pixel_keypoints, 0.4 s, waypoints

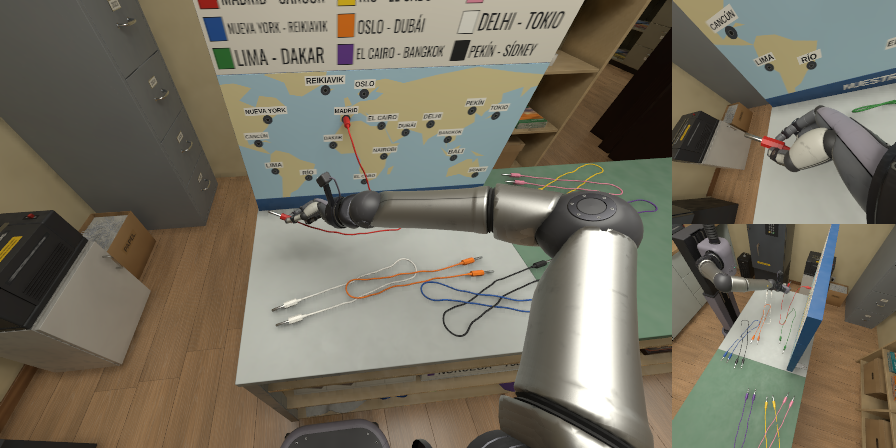R -104 -13 603, -92 35 18, 3 -38 92, 3, tips 13 29 104, 13 51 105, 5 38 53, -8 36 47. Base. Head -6 49. Camera 589, 0 -66 -75

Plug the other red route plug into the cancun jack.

R499459489444466452446466445t501504499i501496499m500499501r500499501 B500500500
